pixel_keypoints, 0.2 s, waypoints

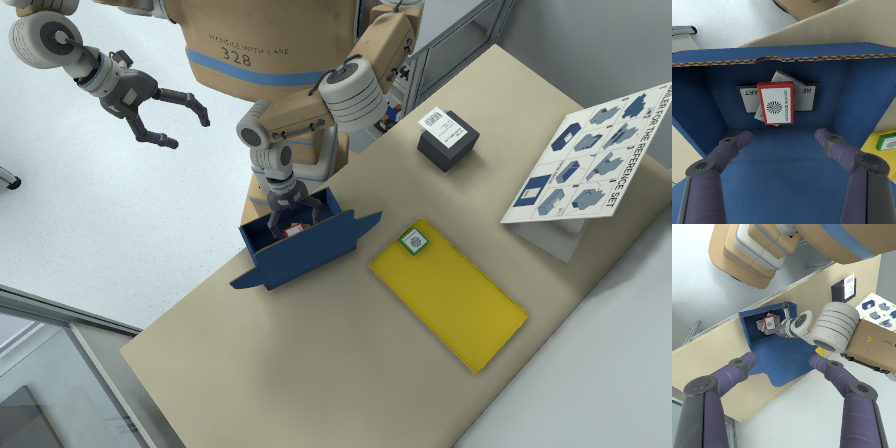R -262 -162 746, 50 33 80, 84 -43 -35, 60, tips 0 -39 146, 0 38 147. L -89 10 1032, 17 64 75, 90 -42 15, 72, tips 0 44 146, 0 -44 147. Base. Camera 1860, -1 -37 -93

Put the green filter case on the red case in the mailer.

R290302500336377499366344502t500500500i500501500 L472440481500474492463500490i500500500 B500500500
